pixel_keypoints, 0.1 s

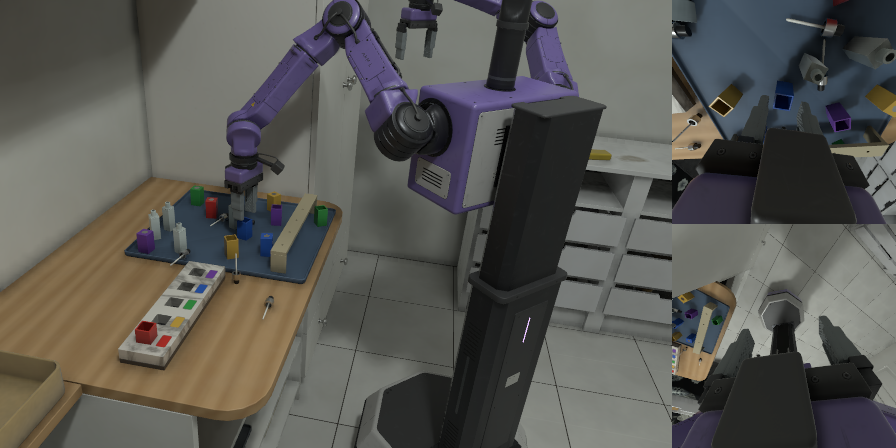R 224 -486 1589, -6 89 46, 84 -20 51, 94. L -228 -33 1389, -7 89 46, 45 -38 81, 42. Base. Camera 704, 6 -89 -46

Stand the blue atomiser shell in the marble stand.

R582179500 L408417503 B500500500
